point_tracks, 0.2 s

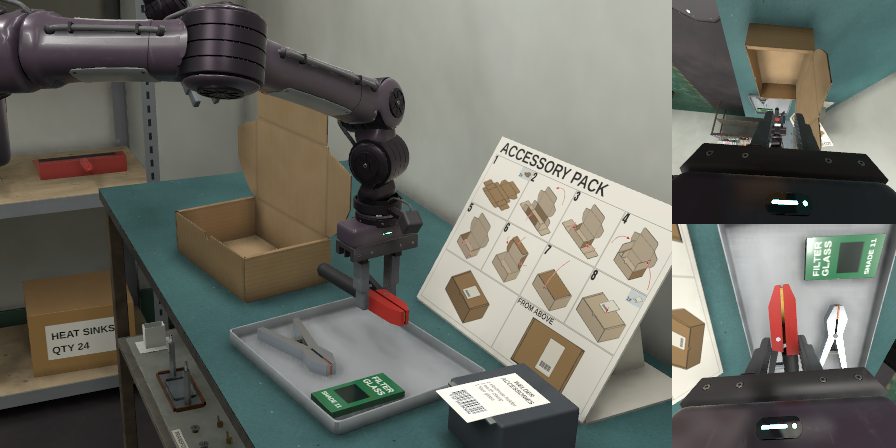R 58 105 1353, -1 94 35, -84 18 -51, 38. L -244 -236 1733, 40 87 -29, 83 -21 51, 30. Base. Camera 660, 1 -94 -35
0: (376.7, 218.0, 1.311)
1: (391.0, 291.1, 1.368)
2: (358.6, 300.0, 1.338)
10: (181.4, 44.2, 1.769)
11: (216.3, 94.5, 1.746)
12: (192.0, 98.4, 1.721)
base: (0.000, 0.000, 0.000)

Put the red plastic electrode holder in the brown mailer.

0: (351.0, 196.8, 1.328)
1: (355.1, 272.6, 1.375)
2: (343.8, 275.4, 1.365)
10: (181.5, 44.4, 1.769)
11: (216.4, 94.7, 1.747)
12: (192.0, 98.6, 1.721)
